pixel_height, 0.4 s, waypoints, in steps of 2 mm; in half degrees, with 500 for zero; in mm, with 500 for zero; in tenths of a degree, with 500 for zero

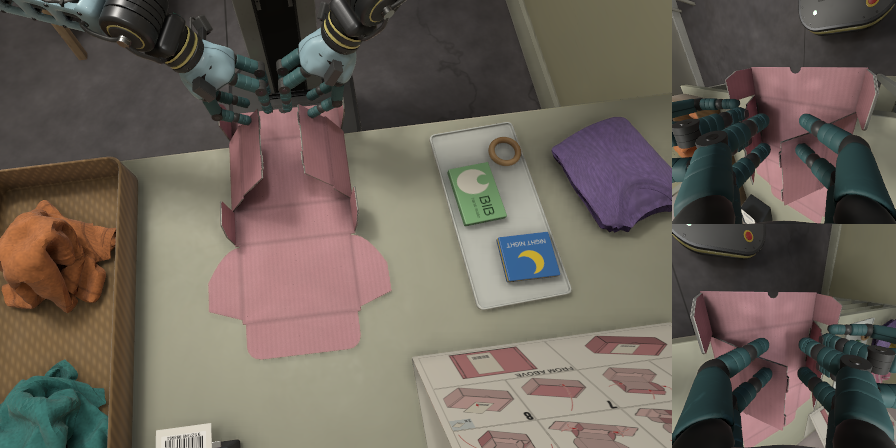R -150 611 422, 50 86 -1, 86 -50 15, 30, tips 19 -23 131, 19 23 131, -19 23 132, -19 -21 131. L -72 611 431, -48 87 -13, 87 49 6, 30, tips 19 23 131, 19 -23 131, -19 -23 131, -19 21 131. Base. Camera 1507, -2 94 33, 100 2 0

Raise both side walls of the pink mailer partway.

R217093466497502529500i500500500m500500500r500500500 L329081466503497472499i500500500m500500500r500501500
